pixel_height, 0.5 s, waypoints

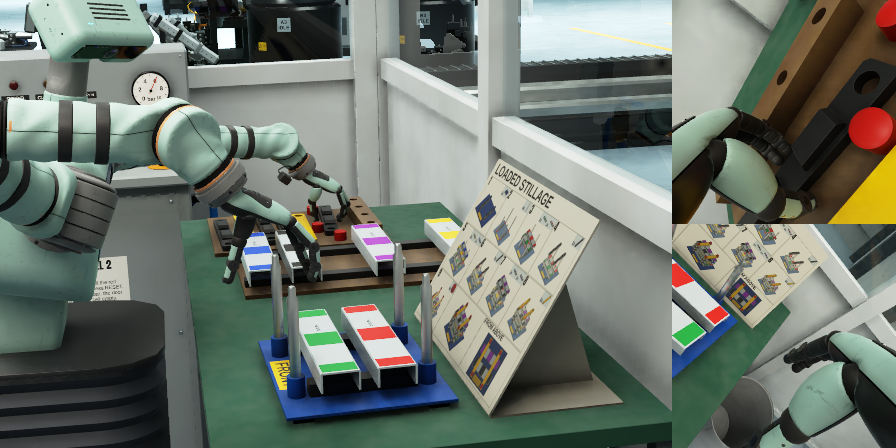R -93 403 1290, -1 100 0, 99 1 16, 81, tips 13 -10 103, 18 89 104, 3 90 105. L -38 626 2409, -2 99 17, -100 0 -9, 38, tips 13 -14 105, 18 -64 105, 3 -65 105. Base. Camera 648, -1 26 97, 100 3 0

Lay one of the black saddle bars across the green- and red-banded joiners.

R269272245500500500500 L327216021500500500488t500493500i500504500m500506500
